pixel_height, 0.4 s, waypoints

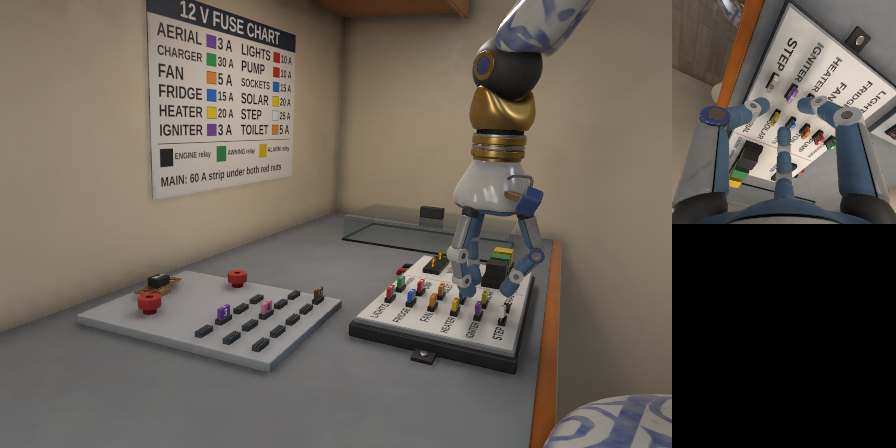R 190 188 581, 1 100 0, -91 1 41, 38, tips 0 -27 146, 23 13 147, -23 14 147. Base. Camera 254, 1 21 98, 100 -5 0

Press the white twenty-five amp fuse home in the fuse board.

R482285059500500500501t500500501i501501500m500500500 B500500500
